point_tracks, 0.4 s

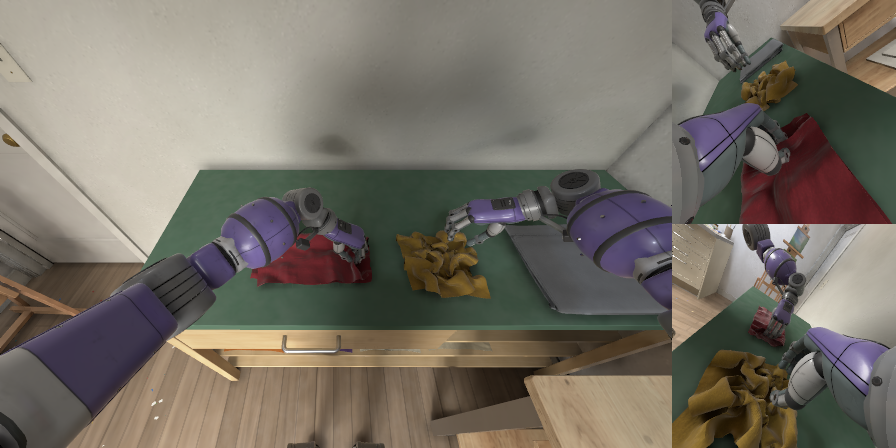R 306 35 612, -25 60 76, -94 -32 -6, 36, tips 15 21 124, 21 72 125, 4 72 125, -13 73 122. L 35 94 679, 1 66 75, -100 2 0, 0, tips 16 -49 118, 21 -61 124, 4 -60 124, -12 -59 122. Base. Head 0 49. Camera 718, 0 -66 -75
0: (497.3, 205.2, 0.521)
1: (471.2, 240.9, 0.614)
2: (450.2, 233.6, 0.611)
3: (0.015, 0.021, 0.124)
4: (0.021, 0.072, 0.125)
5: (0.004, 0.072, 0.125)
6: (-0.013, 0.073, 0.122)
10: (349.2, 229.7, 0.588)
11: (344.2, 258.1, 0.679)
12: (351.6, 257.9, 0.679)
13: (0.016, -0.049, 0.118)
14: (0.021, -0.061, 0.124)
15: (0.004, -0.060, 0.124)
16: (-0.012, -0.059, 0.122)
base: (0.000, 0.000, 0.000)
head: (0.001, 0.851)

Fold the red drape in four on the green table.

0: (497.0, 205.1, 0.521)
1: (470.9, 240.8, 0.614)
2: (450.0, 233.4, 0.611)
6: (-0.013, 0.072, 0.122)
10: (346.1, 231.3, 0.592)
11: (340.9, 259.4, 0.683)
12: (348.3, 259.3, 0.683)
13: (0.018, -0.063, 0.111)
14: (0.021, -0.043, 0.119)
15: (0.004, -0.055, 0.121)
16: (-0.012, -0.058, 0.122)
